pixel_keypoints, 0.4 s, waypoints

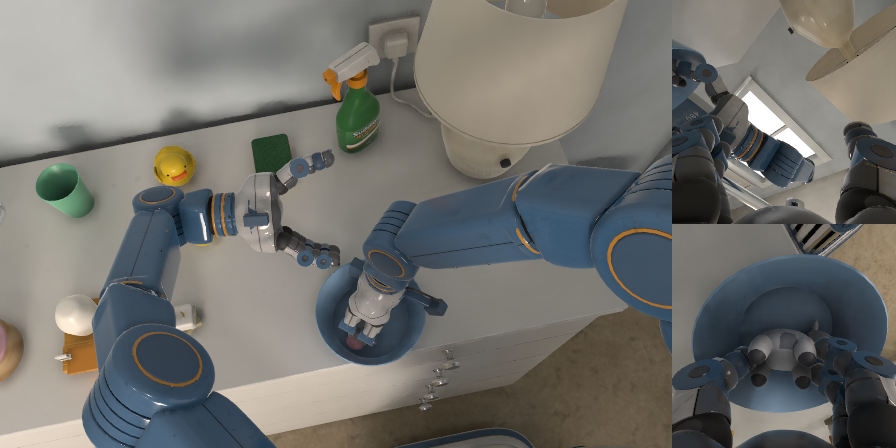R 56 118 869, -9 46 89, -49 75 -44, 51, tips 0 -37 116, 15 36 117, -15 36 118. L -18 -20 796, 100 -5 -1, -6 -97 -25, 112, tips 0 68 116, 15 -66 118, -15 -67 117. Camera 898, -6 -42 -91

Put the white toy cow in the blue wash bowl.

R551571503545595499529641506t500503499i500497500m500498500 L398484500483403499489548501t500500500i500500500m500500501
